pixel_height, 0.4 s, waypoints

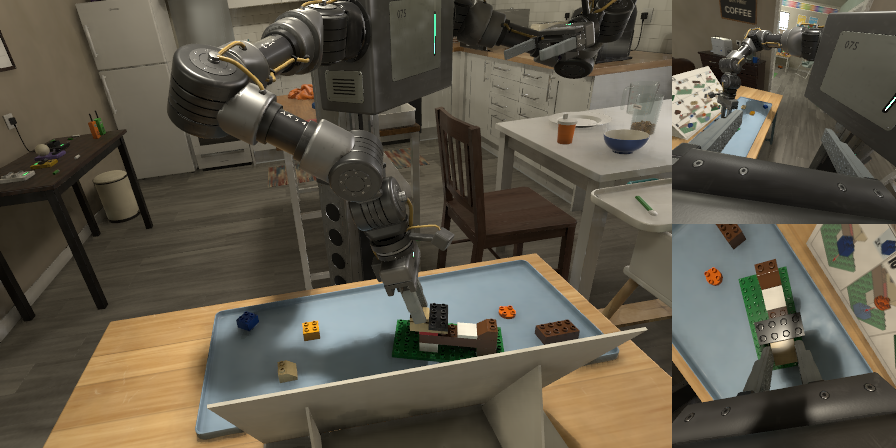R 96 475 578, 29 95 -8, -24 -1 -97, 31. L 401 130 974, -94 22 -26, -25 6 97, 110. Camera 568, -5 46 89, 99 10 0

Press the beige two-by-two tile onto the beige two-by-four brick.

R418312083501500501491 L526053438
